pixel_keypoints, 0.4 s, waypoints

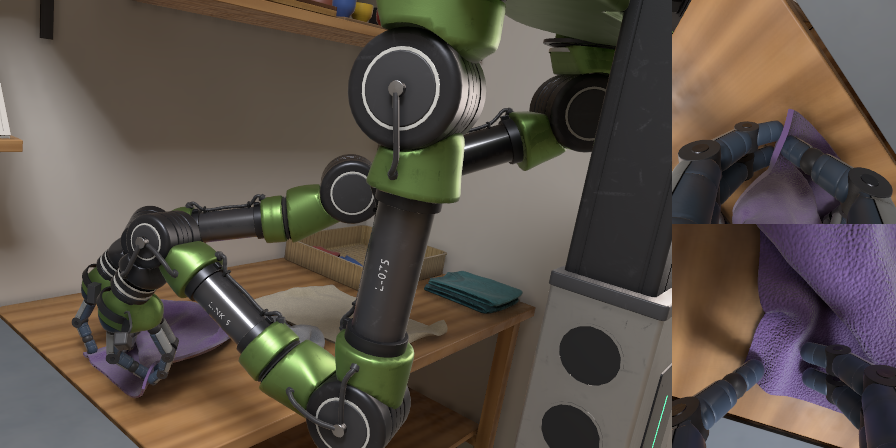R -407 220 1064, -13 97 22, 96 17 -21, 29, tips 0 -25 145, 12 21 146, -12 22 146. L -286 226 921, 8 89 45, -100 10 -2, 0, tips 0 6 142, 12 -9 145, -12 -12 146. Base. Camera 533, 13 -96 -23

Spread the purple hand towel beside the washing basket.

R273594501264687499278691503t500514496i500490498m500490498 L295622500t500483491i500515493m500518492 B500500500
